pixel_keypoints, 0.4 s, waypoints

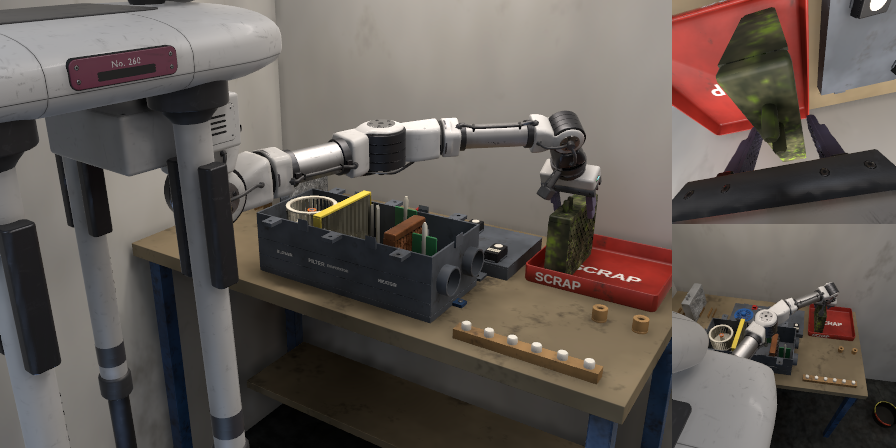R 513 -33 1531, 31 65 69, -81 -19 55, 62. Base. Camera 670, -2 -93 -37

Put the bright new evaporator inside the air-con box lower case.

R724388497749452495708442498 B500500500
